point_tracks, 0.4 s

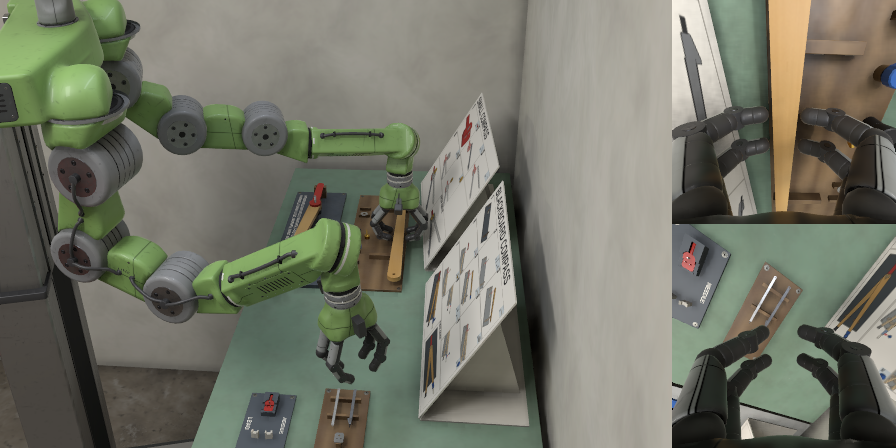R 34 238 1396, 15 80 57, 87 -38 31, 29, tips 18 -23 147, 18 22 147, -18 22 147, -18 -23 147. L 150 33 1965, 3 86 51, -99 -4 12, 30, tips 19 23 130, 18 -23 130, -18 -23 130, -18 23 130. Base. Camera 1035, -4 -86 -51
0: (345.2, 310.5, 1.327)
1: (342.6, 369.5, 1.389)
2: (367.5, 356.9, 1.404)
3: (0.018, -0.023, 0.147)
4: (0.018, 0.022, 0.147)
5: (-0.018, 0.022, 0.147)
6: (-0.018, -0.023, 0.147)
10: (398.5, 192.6, 1.904)
11: (387.7, 236.4, 1.968)
12: (408.5, 237.2, 1.962)
13: (0.019, 0.023, 0.130)
14: (0.018, -0.023, 0.130)
15: (-0.018, -0.023, 0.130)
16: (-0.018, 0.023, 0.130)
base: (0.000, 0.000, 0.000)

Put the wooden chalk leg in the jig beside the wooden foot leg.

0: (345.1, 310.4, 1.327)
1: (342.6, 369.4, 1.389)
2: (367.4, 356.9, 1.404)
3: (0.018, -0.022, 0.146)
4: (0.018, 0.023, 0.147)
5: (-0.018, 0.023, 0.147)
10: (398.5, 194.4, 1.906)
11: (387.9, 238.1, 1.970)
12: (408.5, 238.9, 1.964)
14: (0.018, -0.022, 0.130)
16: (-0.018, 0.024, 0.130)
